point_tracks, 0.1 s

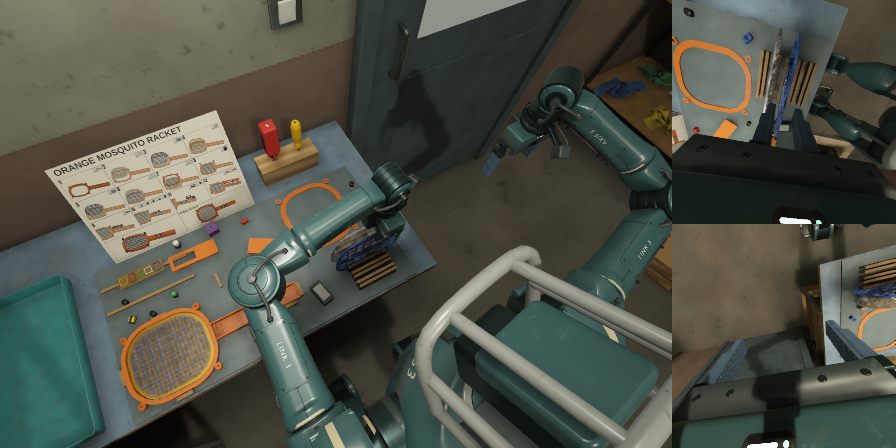R 395 -146 836, -3 45 89, -87 42 -25, 110. L 93 15 864, -5 44 90, 48 80 -36, 24. Base. Camera 989, 3 -46 -89
0: (534.1, 122.9, 0.729)
1: (527.9, 149.0, 0.852)
2: (485.1, 170.2, 0.820)
10: (382.4, 205.0, 0.756)
11: (378.8, 236.7, 0.856)
12: (369.2, 221.8, 0.872)
base: (0.000, 0.000, 0.000)

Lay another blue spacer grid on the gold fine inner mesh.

0: (534.1, 123.0, 0.729)
1: (528.0, 149.1, 0.852)
2: (485.1, 170.3, 0.820)
10: (381.3, 207.4, 0.767)
11: (378.3, 238.6, 0.867)
12: (368.9, 223.8, 0.883)
